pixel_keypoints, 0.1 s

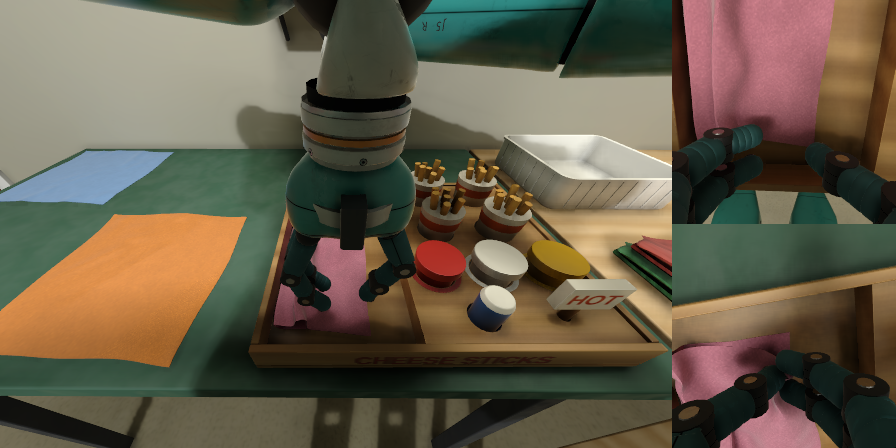R 22 -48 408, 3 76 65, 99 5 -11, 0, tips 0 -8 145, 12 3 147, -12 4 147. L 9 66 240, -1 76 64, 100 1 0, 28, tips 0 23 145, 12 -22 146, -12 -22 146. Base. Head 0 40. Camera 273, 0 -76 -64

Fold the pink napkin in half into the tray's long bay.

R512350513506456511518456513t500517492i500487494m500486494 L514444500534596500483595500t500500500i500500500m500500500 B500500500 E500500
